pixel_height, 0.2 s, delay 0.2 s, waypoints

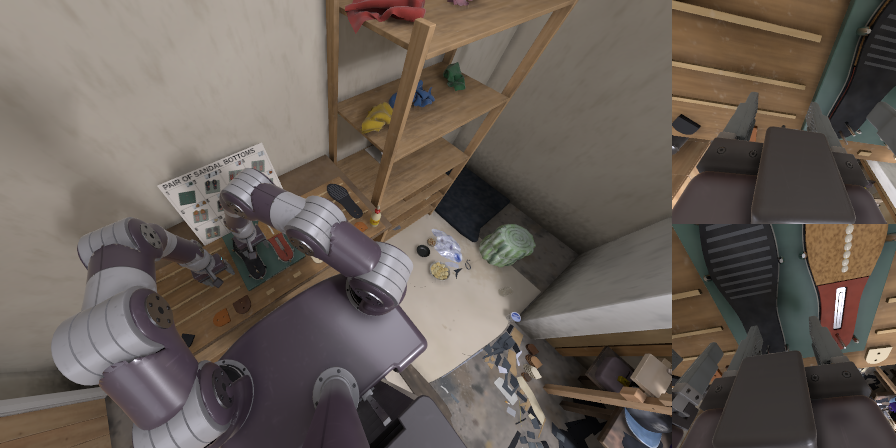R -309 828 369, -2 100 0, 82 1 57, 68. L -427 837 260, 0 100 0, 82 0 57, 70. Base. Camera 910, 1 86 51, 100 -1 0

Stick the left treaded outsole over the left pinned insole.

R280234083500500498500 L224273074500502499500 B500500500
